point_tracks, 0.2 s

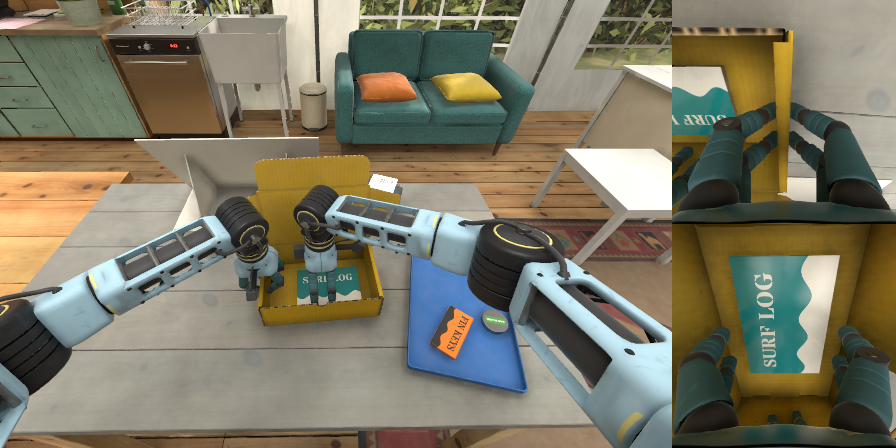R -33 128 679, 0 70 71, 10 71 -70, 112, tips 18 -64 131, 19 65 131, -19 65 131, -19 -64 131. L -160 130 662, -2 60 80, -100 6 -8, 2, tips 18 9 131, 19 -10 131, -19 -10 131, -19 9 130. Base. Head -6 46. Camera 1394, 1 -70 -71
0: (319.0, 245.1, 0.594)
1: (319.1, 256.2, 0.725)
2: (322.7, 304.6, 0.633)
3: (0.018, -0.064, 0.131)
4: (0.019, 0.065, 0.131)
5: (-0.019, 0.065, 0.131)
6: (-0.019, -0.064, 0.131)
10: (253.3, 253.4, 0.566)
11: (258.8, 281.1, 0.661)
12: (268.9, 280.4, 0.663)
13: (0.018, 0.009, 0.131)
14: (0.019, -0.010, 0.131)
15: (-0.019, -0.010, 0.131)
16: (-0.019, 0.009, 0.130)
base: (0.000, 0.000, 0.000)
head: (-0.101, 0.800)

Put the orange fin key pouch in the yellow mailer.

0: (322.3, 221.2, 0.546)
1: (321.7, 239.5, 0.674)
2: (326.3, 285.7, 0.588)
3: (0.018, -0.057, 0.131)
4: (0.019, 0.059, 0.131)
5: (-0.019, 0.058, 0.131)
6: (-0.019, -0.058, 0.131)
10: (253.3, 253.5, 0.566)
11: (259.4, 281.2, 0.661)
12: (268.5, 280.5, 0.663)
13: (0.018, -0.015, 0.117)
14: (0.019, 0.028, 0.101)
15: (-0.019, 0.027, 0.102)
16: (-0.019, -0.027, 0.102)
